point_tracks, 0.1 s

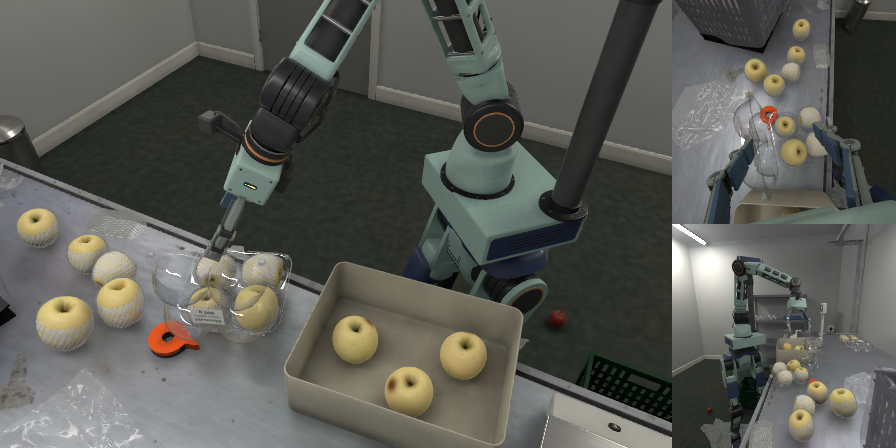R -177 2 851, -45 57 68, 9 -73 67, 96. Camera 845, 0 -74 -68
0: (248.3, 176.0, 0.769)
1: (212.8, 252.7, 0.812)
2: (230.2, 198.3, 0.890)

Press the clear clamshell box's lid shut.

0: (250.3, 152.6, 0.816)
1: (221.9, 230.2, 0.854)
2: (238.6, 183.3, 0.938)
